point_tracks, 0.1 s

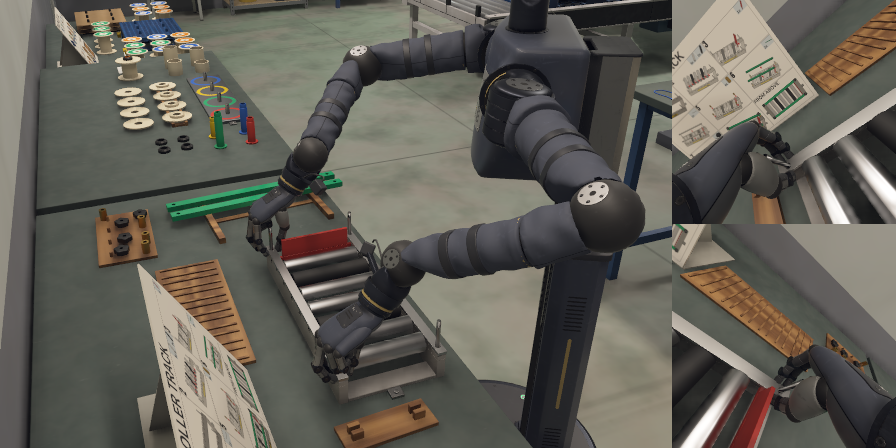R -142 51 1495, 2 87 49, -94 19 -30, 14, tips 15 31 125, 24 60 125, 6 60 125, -10 43 56, -22 42 50. L 6 244 1146, 2 87 48, 94 -18 30, 14, tips 14 -32 124, 24 -60 125, 6 -61 125, -10 -43 56, -22 -42 50. Base. Camera 830, -2 -87 -49
0: (265.9, 197.5, 1.436)
1: (277.1, 245.1, 1.500)
2: (262.2, 248.2, 1.490)
3: (0.015, 0.031, 0.125)
4: (0.024, 0.060, 0.125)
5: (0.006, 0.060, 0.125)
6: (-0.010, 0.043, 0.056)
7: (-0.022, 0.042, 0.050)
10: (337.3, 311.0, 1.088)
11: (347.7, 367.0, 1.151)
12: (328.9, 372.0, 1.141)
13: (0.014, -0.032, 0.124)
14: (0.024, -0.060, 0.125)
15: (0.006, -0.061, 0.125)
16: (-0.010, -0.043, 0.056)
17: (-0.022, -0.042, 0.050)
base: (0.000, 0.000, 0.000)

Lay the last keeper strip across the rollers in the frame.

0: (265.9, 197.3, 1.436)
1: (276.9, 245.0, 1.499)
2: (262.4, 248.0, 1.490)
3: (0.015, 0.030, 0.125)
4: (0.024, 0.061, 0.125)
5: (0.006, 0.061, 0.125)
7: (-0.021, 0.042, 0.051)
10: (337.5, 311.2, 1.088)
11: (347.7, 367.3, 1.151)
12: (329.3, 372.1, 1.141)
13: (0.014, -0.031, 0.124)
14: (0.024, -0.061, 0.125)
15: (0.006, -0.062, 0.125)
16: (-0.011, -0.043, 0.055)
17: (-0.021, -0.041, 0.051)
